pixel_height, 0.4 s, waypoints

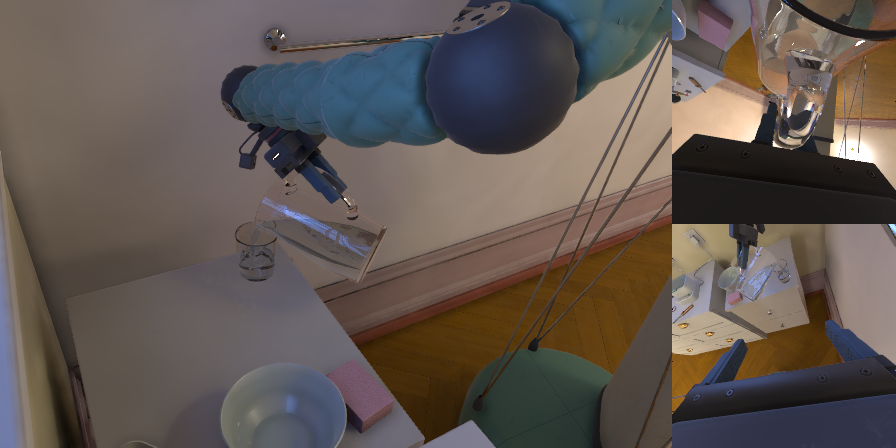R 287 308 1103, -57 66 -50, -52 18 83, 110. L 34 452 742, 71 64 -28, 37 0 93, 21. Camera 684, 4 57 82, 100 -8 0

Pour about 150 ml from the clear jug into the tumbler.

R460049376500500500500 L333186238499500497479
